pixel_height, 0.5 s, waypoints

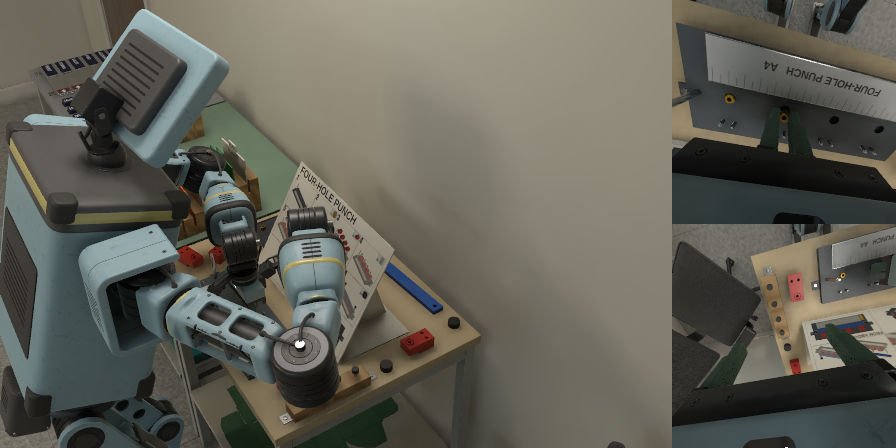R -85 1039 1105, 0 100 0, -52 0 85, 110. L -252 1232 1297, 0 100 0, -52 0 85, 13. Base. Camera 1280, -2 60 80, 100 4 0

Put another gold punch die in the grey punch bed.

L249317041500500500487 B500500500
